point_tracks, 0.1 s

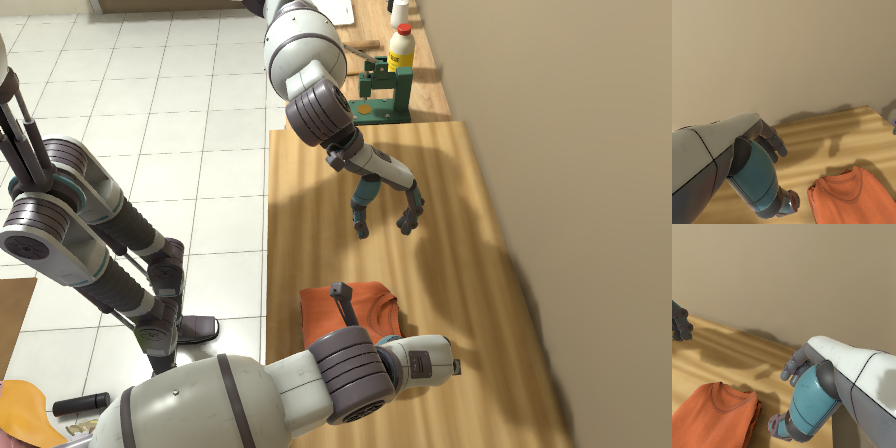R 104 211 770, -11 30 95, 99 -1 11, 60, tips 21 18 153, 30 98 155, 6 99 155. L 90 5 914, -1 83 56, -97 13 -21, 59, tips 22 -18 153, 30 -98 154, 6 -98 155. Base. Camera 922, 0 -60 -80
0: (422.7, 354.5, 0.657)
1: (376.3, 359.3, 0.766)
2: (426.6, 357.4, 0.775)
3: (0.021, 0.018, 0.153)
4: (0.030, 0.098, 0.155)
5: (0.006, 0.099, 0.155)
10: (388.0, 167.6, 0.847)
11: (363.0, 228.5, 0.905)
12: (403.7, 222.8, 0.922)
13: (0.022, -0.018, 0.153)
14: (0.030, -0.098, 0.154)
15: (0.006, -0.098, 0.155)
base: (0.000, 0.000, 0.000)

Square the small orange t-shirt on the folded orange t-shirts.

done
